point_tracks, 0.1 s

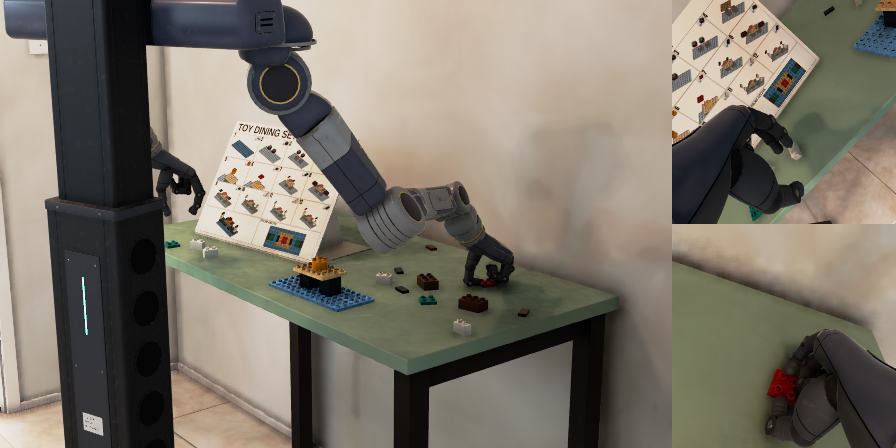R 313 130 2164, -4 91 40, 95 -8 29, 16, tips 17 25 107, 17 67 108, 6 44 70, -10 40 62, -21 40 56. L -343 -33 2300, 1 97 24, -93 10 -36, 41, tips 15 -18 124, 24 -75 126, 7 -75 126, -10 -40 66, -21 -39 60. Base. Camera 1413, -1 -97 -24
0: (492.1, 232.9, 2.116)
1: (478.2, 286.5, 2.159)
2: (493.9, 284.8, 2.169)
3: (0.017, 0.025, 0.107)
4: (0.017, 0.067, 0.108)
5: (0.006, 0.044, 0.070)
6: (-0.010, 0.040, 0.062)
7: (-0.021, 0.040, 0.056)
10: (176.8, 154.4, 2.271)
11: (165.6, 209.4, 2.289)
12: (192.8, 206.8, 2.311)
13: (0.015, -0.018, 0.124)
14: (0.024, -0.075, 0.126)
15: (0.007, -0.075, 0.126)
16: (-0.010, -0.040, 0.066)
17: (-0.021, -0.039, 0.060)
base: (0.000, 0.000, 0.000)

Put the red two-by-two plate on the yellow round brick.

0: (491.9, 232.0, 2.116)
1: (481.3, 285.3, 2.161)
2: (490.5, 284.3, 2.167)
3: (0.017, 0.027, 0.105)
4: (0.017, 0.062, 0.107)
5: (0.006, 0.044, 0.067)
6: (-0.010, 0.040, 0.061)
7: (-0.021, 0.040, 0.055)
10: (176.9, 154.4, 2.271)
11: (165.6, 209.4, 2.289)
12: (193.1, 206.9, 2.311)
13: (0.015, -0.019, 0.124)
14: (0.023, -0.075, 0.126)
17: (-0.021, -0.039, 0.059)
